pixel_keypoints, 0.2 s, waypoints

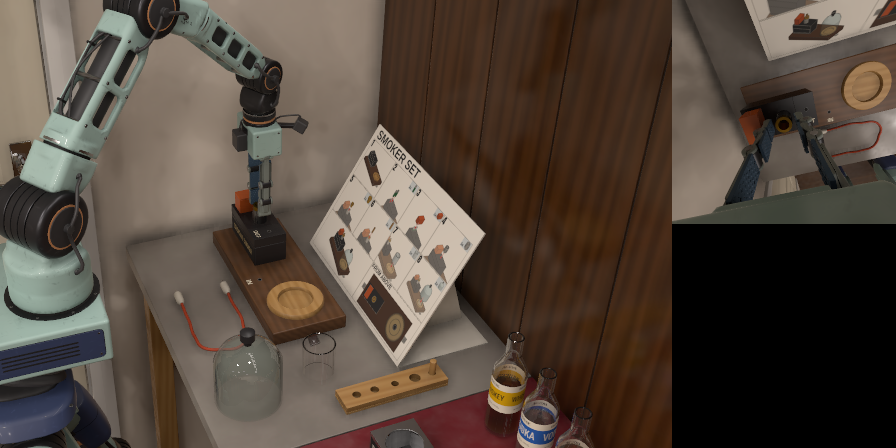R -154 -49 2048, -4 83 56, 41 52 -75, 38. Base. Camera 1261, 3 -83 -56

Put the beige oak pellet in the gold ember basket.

R424376495420445494429463497 B500500500
